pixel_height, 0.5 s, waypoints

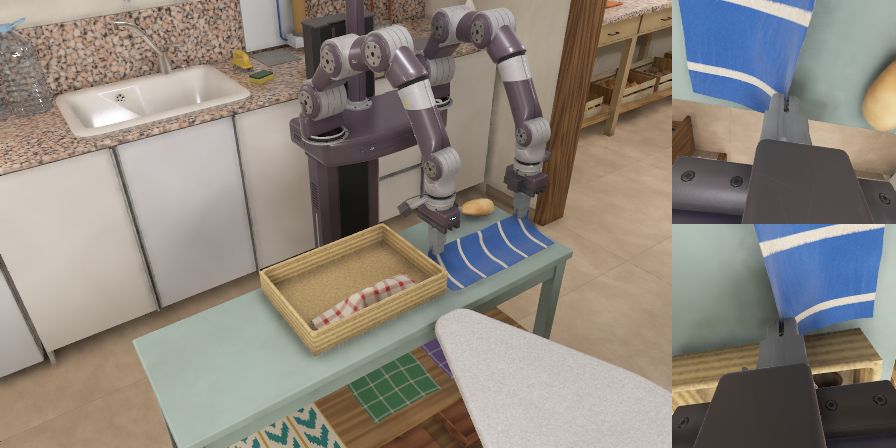R 201 785 1084, 0 100 0, 53 0 -85, 2. L 441 789 1233, 0 100 0, -53 0 85, 2. Base. Camera 844, -3 55 84, 100 5 0

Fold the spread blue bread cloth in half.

R421247027500500500498 L503213023500500500498 B500500500
